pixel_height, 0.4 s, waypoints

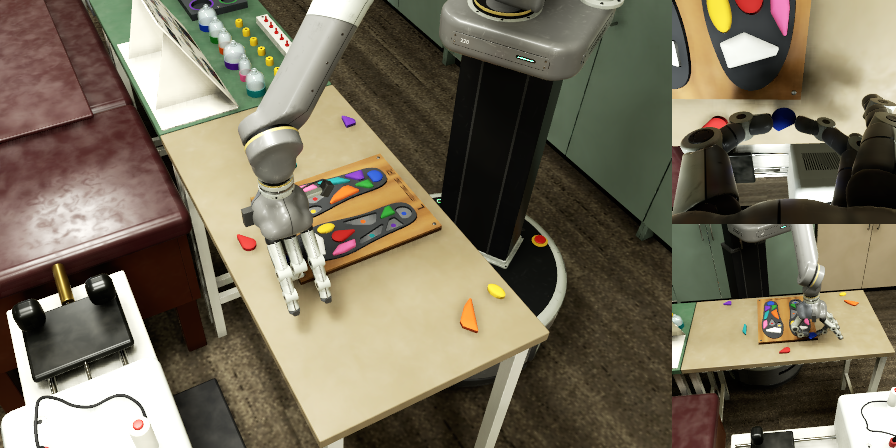R -97 939 811, 3 100 -5, 43 -6 -90, 26, tips 0 -26 158, 30 107 170, 0 24 160, -30 108 169. Base. Camera 986, 0 72 69, 100 1 0

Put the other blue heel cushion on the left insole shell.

R331233060502522497485t500503499i500499501m500496499r500498501 B500500500
